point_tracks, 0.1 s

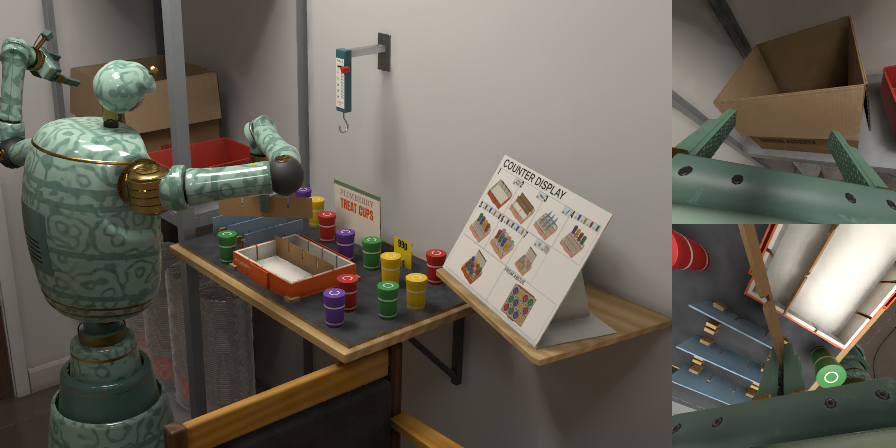R -192 -46 2571, 2 93 37, -16 37 -92, 3. L -828 -472 2922, 45 9 89, 60 71 -37, 110. Base. Camera 1033, -1 -93 -36
0: (261.8, 163.6, 2.527)
1: (264.8, 204.6, 2.581)
2: (263.0, 207.5, 2.561)
10: (36.4, 59.8, 2.816)
11: (75.5, 82.9, 2.898)
12: (54.4, 55.6, 2.947)
base: (0.000, 0.000, 0.000)

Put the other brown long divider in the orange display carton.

0: (265.6, 167.9, 2.497)
1: (269.0, 209.6, 2.549)
2: (266.1, 212.1, 2.531)
10: (36.4, 59.8, 2.816)
11: (75.5, 83.0, 2.898)
12: (54.4, 55.6, 2.947)
